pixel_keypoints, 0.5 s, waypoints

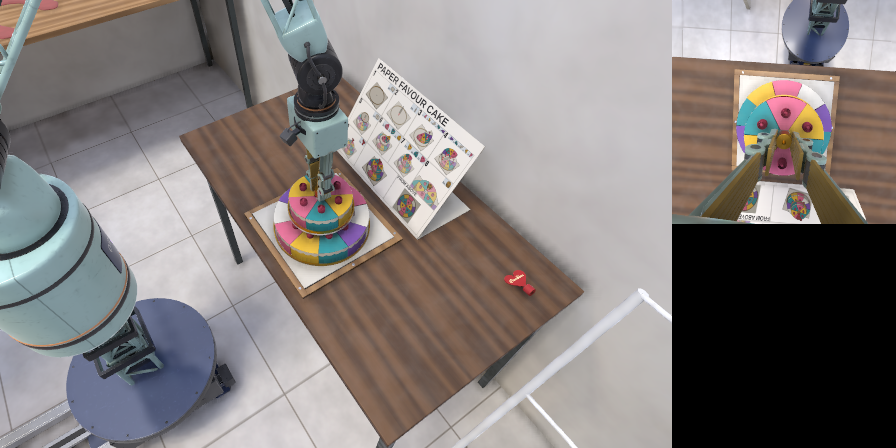R -38 -91 1067, 0 59 80, -50 -70 52, 26. Base. Camera 971, 0 -60 -80

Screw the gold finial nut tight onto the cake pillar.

R482390500490455497477431503 B500500500
